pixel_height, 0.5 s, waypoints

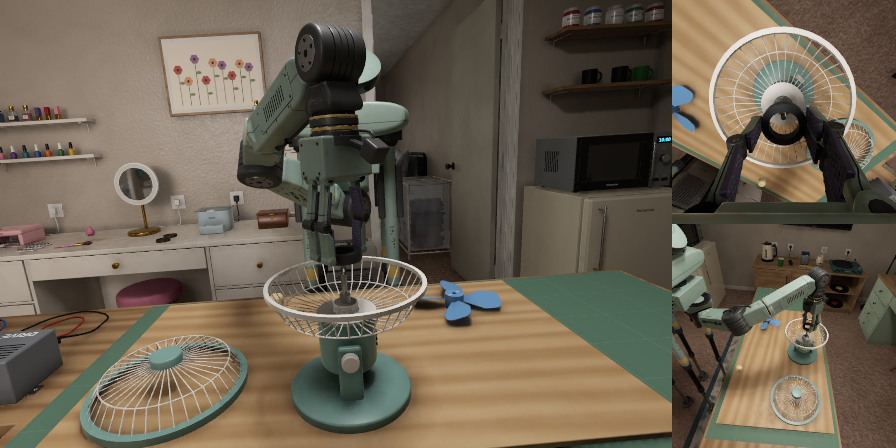R -1 133 484, 0 100 -1, -77 -1 -64, 54. Base. Camera 366, -1 21 98, 100 6 0

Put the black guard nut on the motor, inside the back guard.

R342267201501500500494
